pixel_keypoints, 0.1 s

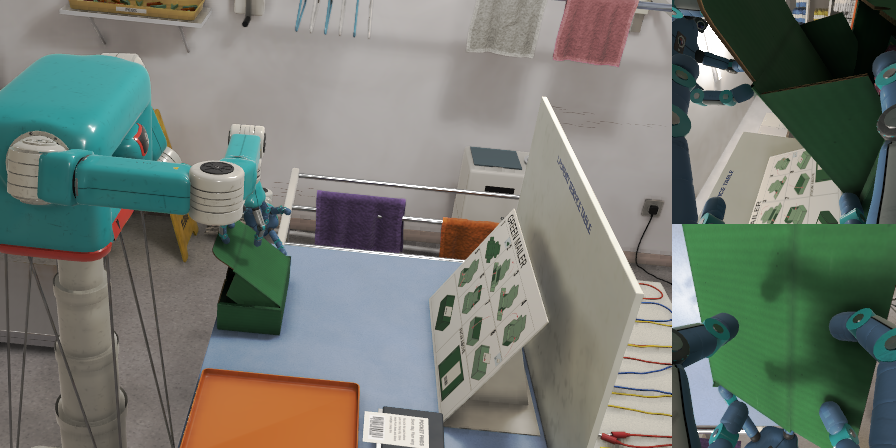R -198 18 1785, -8 87 49, -67 -41 62, 78, tips 0 -46 123, 46 0 123, 0 45 123, -46 0 123. L -167 17 1905, 15 34 -93, -77 63 11, 126, tips 0 75 122, 73 0 123, 0 -73 123, -69 0 125. Base. Camera 1087, 9 -87 -49

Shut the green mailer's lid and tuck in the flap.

R404446505418535503389505506t500500500i502500500m500501500r500500500 L424489502403543503452487503t500500500i500500500m500500500r467500478
